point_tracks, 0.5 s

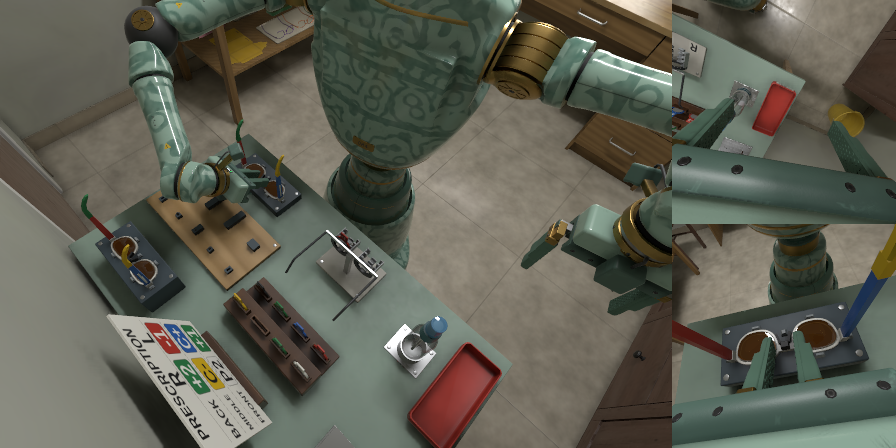R -183 -108 875, 50 -13 85, 71 63 -33, 22. L 319 78 497, -6 50 86, 85 48 -22, 110. Base. Camera 759, 6 -50 -86
0: (218.9, 178.7, 0.772)
1: (252.4, 172.3, 0.882)
2: (263.7, 182.8, 0.868)
10: (641.0, 239.8, 0.393)
11: (620.9, 306.5, 0.483)
12: (525.5, 256.7, 0.511)
base: (0.000, 0.000, 0.000)

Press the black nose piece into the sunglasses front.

0: (208.7, 173.9, 0.740)
1: (243.6, 170.2, 0.851)
2: (255.3, 181.0, 0.838)
10: (640.9, 239.8, 0.394)
11: (620.8, 306.5, 0.483)
12: (525.4, 256.7, 0.512)
